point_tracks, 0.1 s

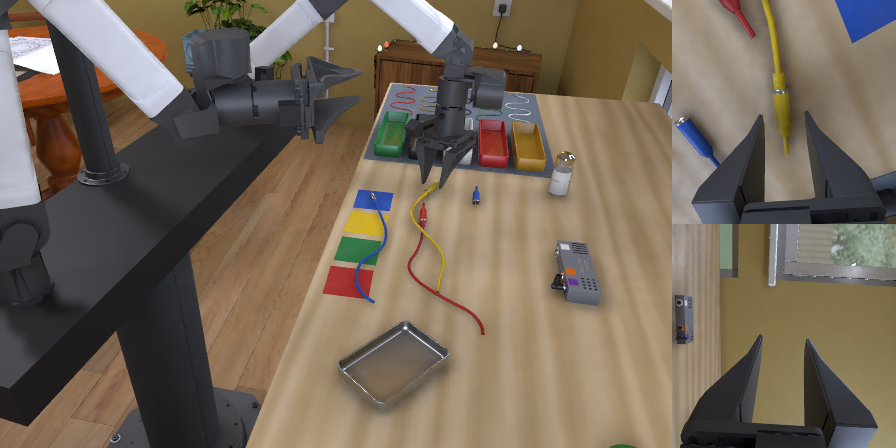R 25 -200 787, 99 -8 12, 0 -81 -58, 36. L 191 -86 1080, -2 89 45, -81 -28 51, 35. Camera 541, 1 -84 -55
0: (269.1, 88.8, 0.773)
1: (352.2, 102.8, 0.804)
2: (353.0, 65.4, 0.771)
10: (438.5, 120.3, 1.025)
11: (419.4, 176.2, 1.094)
12: (444.4, 182.9, 1.066)

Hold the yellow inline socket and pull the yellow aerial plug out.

0: (269.1, 88.9, 0.773)
1: (352.2, 102.9, 0.804)
2: (353.1, 65.6, 0.771)
10: (438.4, 123.5, 1.028)
11: (422.0, 179.7, 1.093)
12: (441.1, 185.0, 1.072)
